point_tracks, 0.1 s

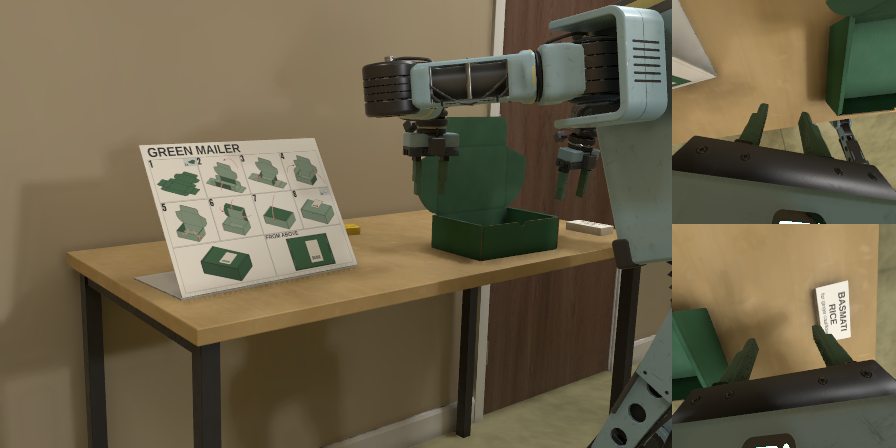R 612 -79 1945, -11 94 31, 80 -10 59, 76. L 203 -75 1614, -1 98 18, 97 -3 23, 44. Base. Camera 379, 1 -98 -18
0: (578.8, 147.9, 1.908)
1: (557.7, 194.2, 1.917)
2: (580.5, 191.2, 1.973)
10: (430.3, 132.6, 1.593)
11: (442.1, 187.9, 1.621)
12: (414.5, 188.5, 1.607)
base: (0.000, 0.000, 0.000)

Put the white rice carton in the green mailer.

0: (586.5, 147.0, 1.947)
1: (568.1, 193.5, 1.945)
2: (592.1, 190.3, 2.008)
10: (430.5, 133.1, 1.594)
11: (442.1, 188.5, 1.622)
12: (414.5, 188.9, 1.607)
